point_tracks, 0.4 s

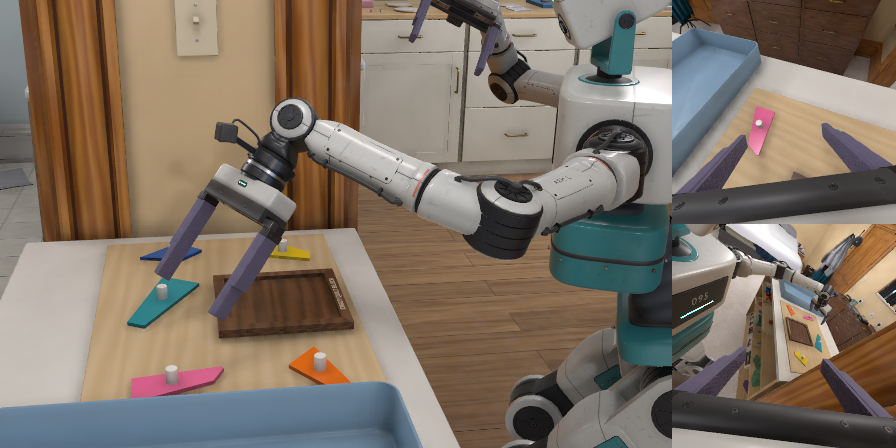R 210 -326 1699, -31 77 -56, -90 -43 -10, 128. L -190 85 1191, -53 84 -9, -63 -33 70, 128. Base. Camera 1427, 1 -94 -35
0: (461.0, 9.7, 1.767)
1: (481.0, 67.8, 1.707)
2: (411.6, 32.3, 1.692)
10: (240.4, 210.7, 1.201)
11: (163.5, 267.0, 1.243)
12: (221.8, 309.3, 1.139)
base: (0.000, 0.000, 0.000)

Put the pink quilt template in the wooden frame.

0: (461.1, 9.5, 1.766)
1: (481.1, 67.6, 1.706)
2: (411.7, 32.0, 1.691)
10: (235.3, 216.0, 1.181)
11: (153.1, 277.0, 1.205)
12: (222.1, 313.5, 1.108)
